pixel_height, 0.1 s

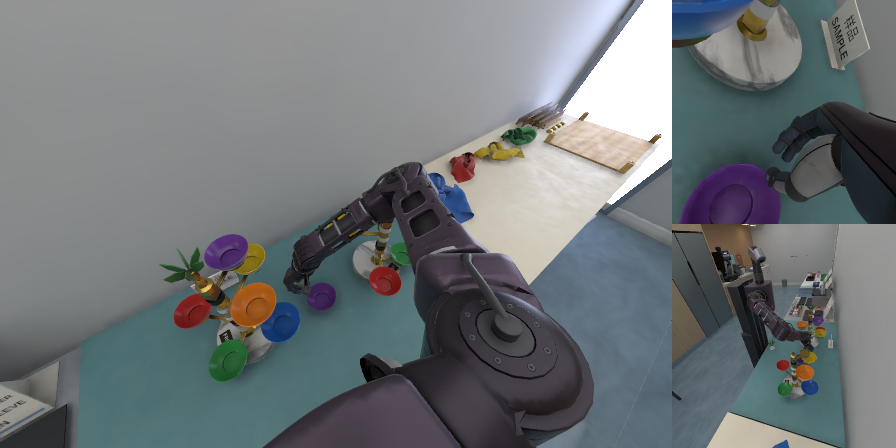R -99 648 292, 32 94 -5, -93 33 16, 14, tips 13 29 103, 19 56 104, 5 55 104, -8 34 54, -18 33 49. Base. Head -36 49. Camera 710, 0 76 65, 100 0 0

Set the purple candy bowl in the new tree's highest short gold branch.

R306292042500500500510t500492502i500501501m500502501r500500502l500500501 B500500500 E500500
